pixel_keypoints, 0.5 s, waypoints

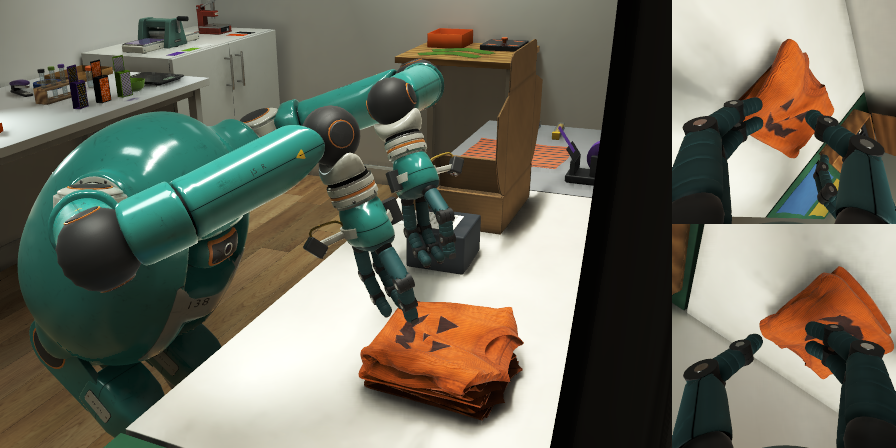R 81 104 993, 38 90 21, -29 -10 95, 46, tips 0 -32 146, 12 30 147, -12 31 146. L 152 40 1144, 30 95 -9, 27 -18 -95, 45, tips 0 32 146, 12 -31 147, -12 -30 147. Base. Camera 1408, -3 -93 -38

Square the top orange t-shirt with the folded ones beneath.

R574511450592661474593615476t500500500i500500500m500500500 L624422482632546489631542496t500500500i500500500m500500500 B500500500
